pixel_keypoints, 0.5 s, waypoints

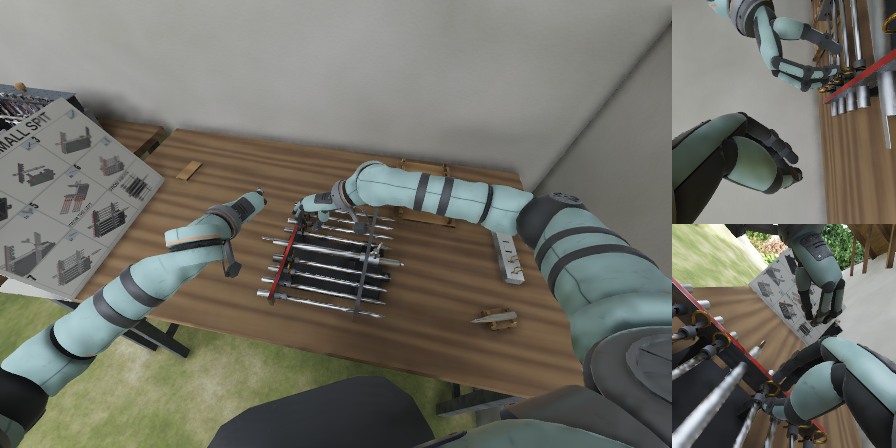R -65 2 640, -26 58 77, -95 -31 -10, 18, tips 12 24 105, 18 55 106, 4 55 106. L -189 -44 599, -31 -13 94, -74 66 -15, 3, tips 13 -31 104, 18 -47 105, 3 -47 105. Base. Camera 614, 2 -63 -78

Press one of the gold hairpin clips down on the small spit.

R482455515480509513463500512t500500500i500500500m500500500 L415476501409475500420462502t500500501i500500500m500500500
